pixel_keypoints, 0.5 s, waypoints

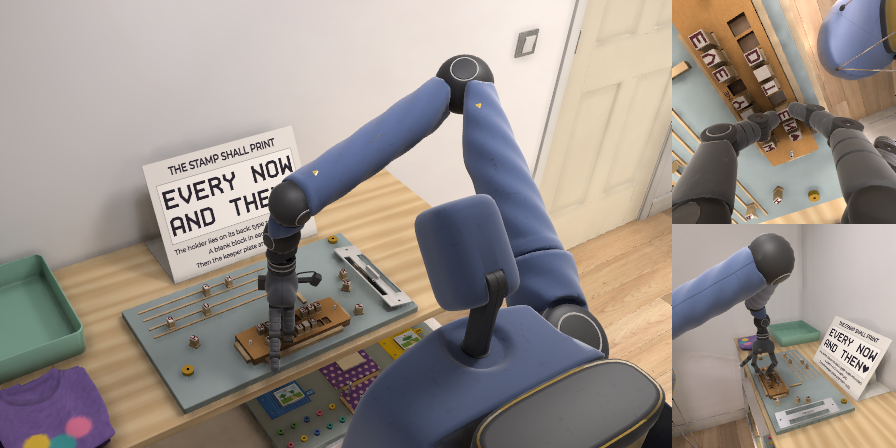R -122 236 1758, -5 81 58, 8 58 -81, 65, tips 0 -17 176, 15 14 178, -15 126 155. Base. Camera 1310, 6 -80 -60

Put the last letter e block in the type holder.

R445595500444636502445678499t500497501i500507499m500500500 B500500500
